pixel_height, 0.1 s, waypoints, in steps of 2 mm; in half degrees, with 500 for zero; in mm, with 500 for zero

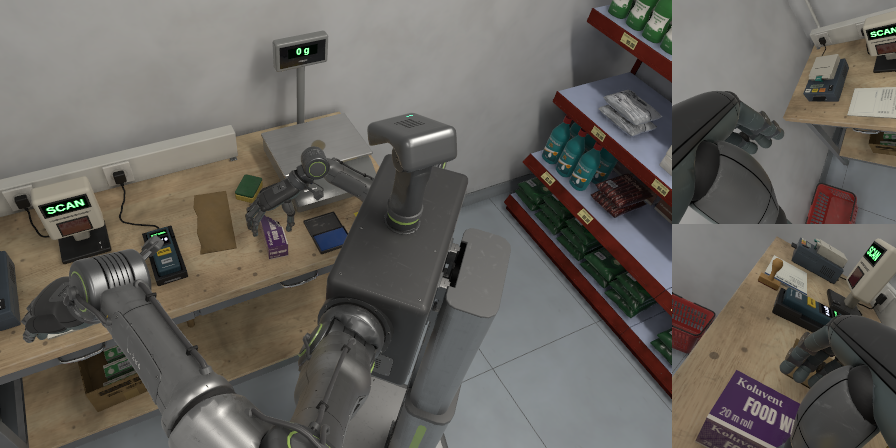R -130 1259 1061, -10 98 -17, -95 -14 -29, 86, tips 18 4 148, 25 108 149, 5 107 149, -15 109 145, -32 111 128. L -345 775 432, 0 100 0, 94 0 -35, 114, tips 18 13 147, 25 -124 148, 5 -124 149, -15 -125 145, -33 -123 122. Camera 2230, 4 76 65, 100 -5 0

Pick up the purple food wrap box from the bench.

R271234471500501500500t500500500i500500500m500499500r500500500l500500500 L092330727
